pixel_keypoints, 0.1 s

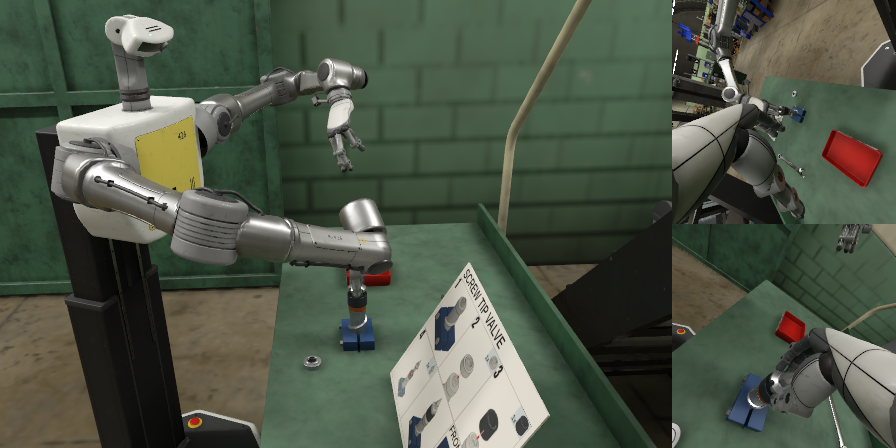R 46 140 1278, 2 91 40, 7 -40 91, 34, tips 14 25 134, 26 75 136, 7 76 135, -10 44 71. L 45 -180 1524, 48 82 32, 31 -50 81, 104, tips 9 10 133, 26 -112 135, 6 -113 135, -11 -44 71. Base. Camera 784, -2 -92 -40

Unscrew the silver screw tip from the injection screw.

R519519500520597506519585494t501518495i499491497m500490497r500500497 L495340500522385500509413500t500500500m500500500r500500500 B500500500
